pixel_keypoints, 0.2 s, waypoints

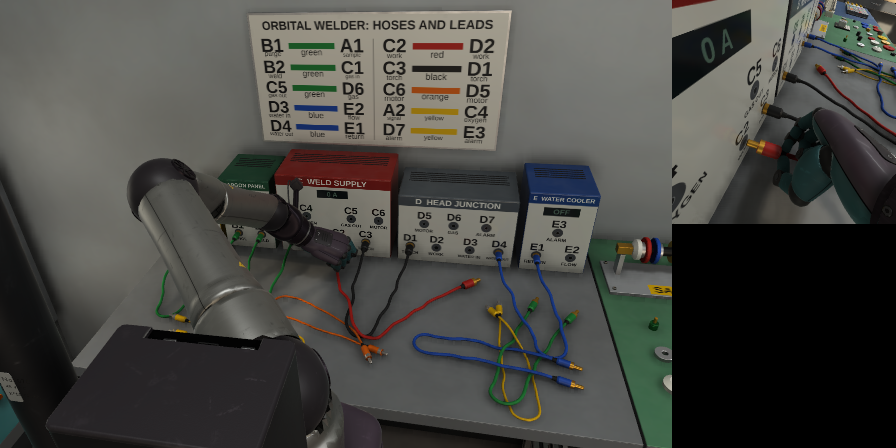R 5 83 1271, 13 54 83, 98 7 -20, 0, tips 17 37 106, 19 55 108, 7 44 66, -10 42 58, -22 41 53. Base. Camera 761, -5 -85 -53

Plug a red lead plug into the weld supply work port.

R494511501t500504498i501496498m500500500r500500500l500500500 B500500500
